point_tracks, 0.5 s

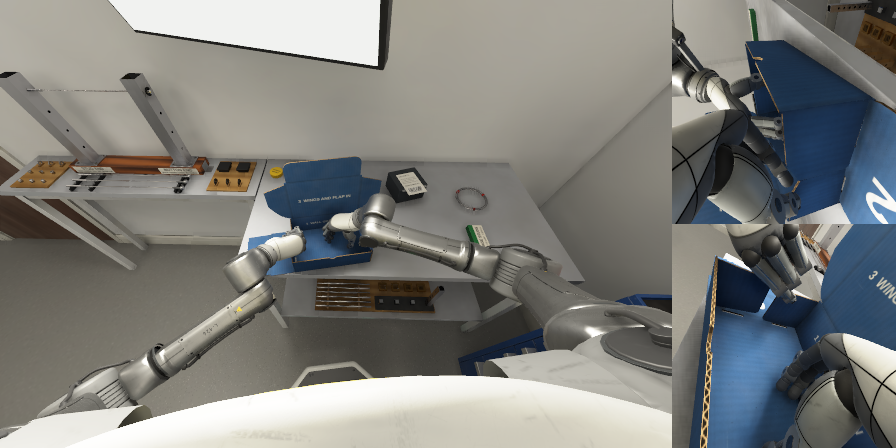R 11 63 818, -1 61 79, -90 -35 26, 54, tips 13 15 134, 25 85 136, 6 84 135, -11 86 132. L -141 36 768, -15 -37 92, -99 14 -10, 2, tips 16 -37 133, 18 -62 135, 7 -49 69, -11 -46 62. Base. Head -6 53. Camera 1489, 0 -60 -80
0: (338.9, 219.8, 0.723)
1: (347.9, 245.2, 0.808)
2: (328.6, 237.4, 0.827)
3: (0.013, 0.015, 0.134)
4: (0.025, 0.085, 0.136)
5: (0.006, 0.084, 0.135)
6: (-0.011, 0.086, 0.132)
10: (290.7, 251.9, 0.658)
11: (288.3, 234.5, 0.767)
12: (295.0, 233.6, 0.769)
13: (0.016, -0.037, 0.133)
14: (0.018, -0.062, 0.135)
15: (0.007, -0.049, 0.069)
16: (-0.011, -0.046, 0.062)
base: (0.000, 0.000, 0.000)
head: (-0.109, 0.923)

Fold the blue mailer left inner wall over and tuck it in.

0: (339.2, 222.5, 0.734)
1: (348.4, 247.4, 0.819)
2: (329.2, 239.7, 0.839)
3: (0.014, 0.020, 0.135)
4: (0.024, 0.089, 0.136)
5: (0.007, 0.091, 0.137)
6: (-0.011, 0.087, 0.132)
10: (271.5, 235.9, 0.603)
11: (271.0, 234.0, 0.721)
12: (288.2, 231.7, 0.724)
13: (0.013, -0.016, 0.134)
14: (0.016, -0.085, 0.135)
15: (0.007, -0.048, 0.078)
16: (-0.011, -0.044, 0.070)
